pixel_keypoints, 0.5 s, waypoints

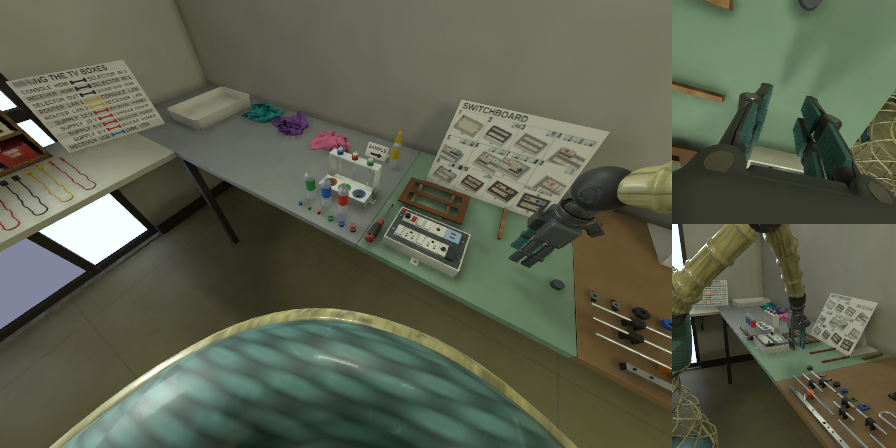R 514 78 613, -1 63 78, -53 65 -54, 38. Base. Camera 603, 0 -63 -77

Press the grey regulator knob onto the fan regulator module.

R768534462726559468726583466 B500500500
